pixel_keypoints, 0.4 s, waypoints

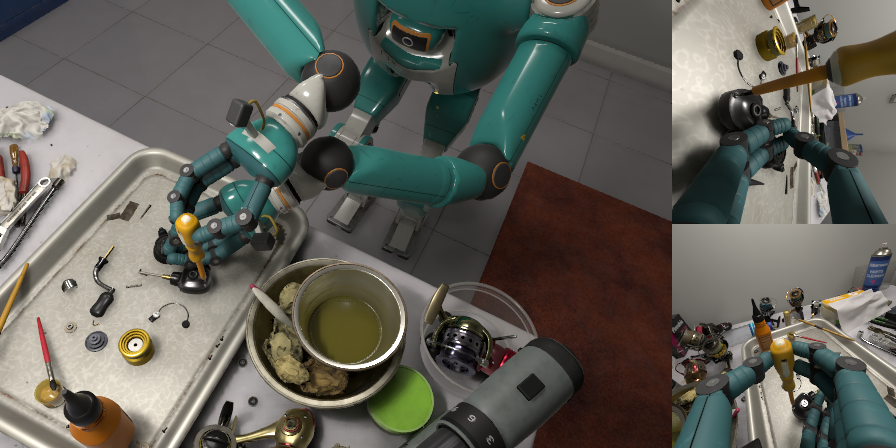R -159 0 570, -65 73 -18, -73 -55 41, 17, tips 0 -18 145, 12 15 146, -12 16 146. L -215 35 683, -87 50 2, -38 -63 -67, 0, tips 0 7 145, 12 -1 145, -12 -1 146. Camera 1375, 9 -58 -81

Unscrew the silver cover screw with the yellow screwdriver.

R430390505364510510352493500t500516494i500488495m500487495 L417474504336534504345546504t500497499i500499500m500499500
